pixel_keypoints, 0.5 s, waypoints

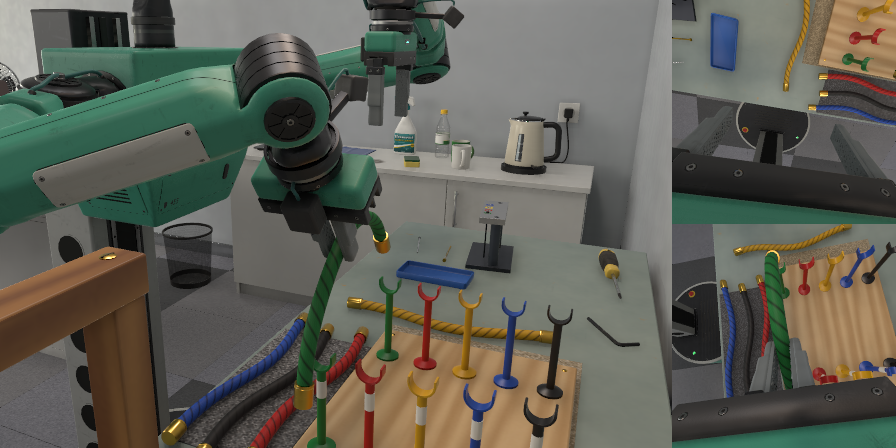R 3 24 637, 23 63 74, 92 12 -38, 14. L 83 -174 933, -1 95 30, -41 27 -87, 110. Camera 448, 1 -95 -30

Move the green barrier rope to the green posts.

R502463629513576594529579603 L555214500537340500565327500
